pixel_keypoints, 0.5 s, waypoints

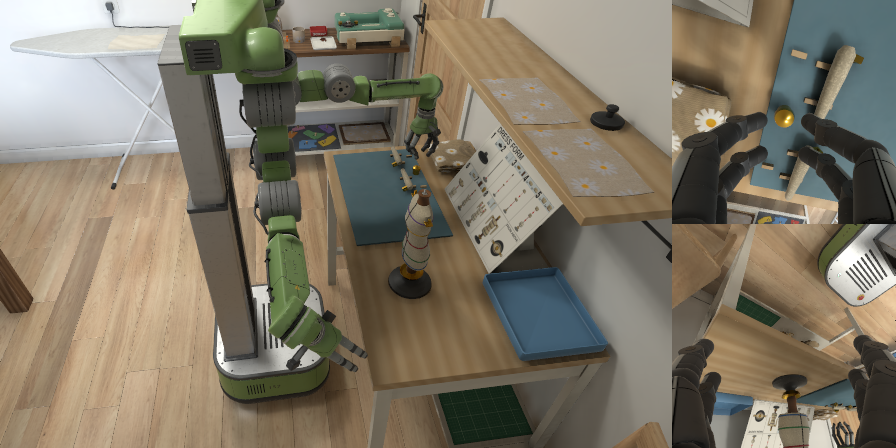R -5 272 1087, 29 36 88, -75 -49 45, 126, tips 18 -74 147, 18 74 147, -18 74 147, -18 -74 147. L 307 -262 1710, -1 75 66, -93 24 -29, 31, tips 19 23 147, 18 -24 147, -18 -24 146, -18 23 147. Base. Camera 1049, 1 -75 -67

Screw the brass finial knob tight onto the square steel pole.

R480662500i500500500m500500500r500500500 L583373530574416530584412528i500499500m500500500r500500500 B500500500
